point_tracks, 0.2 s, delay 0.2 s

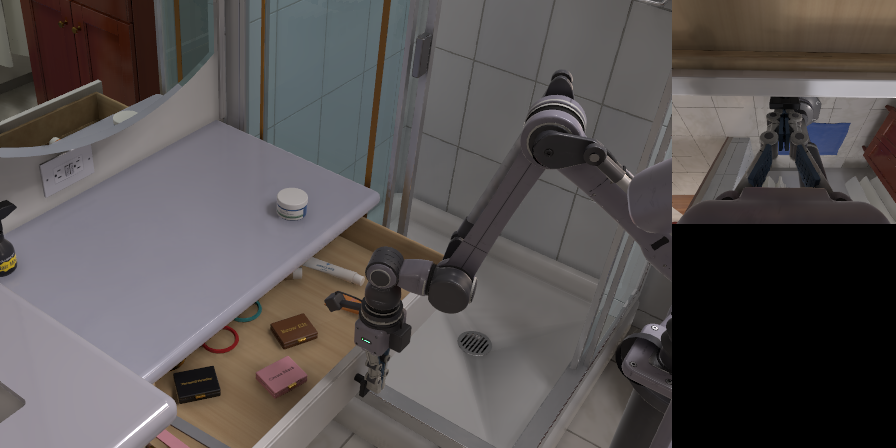R 66 257 1340, -3 81 58, 59 -46 67, 0. Camera 1057, 7 -80 -60
0: (379.5, 325.7, 1.270)
1: (371.9, 383.5, 1.333)
2: (378.6, 376.3, 1.346)

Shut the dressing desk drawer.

0: (348.7, 310.2, 1.297)
1: (336.4, 364.1, 1.365)
2: (343.3, 357.3, 1.379)
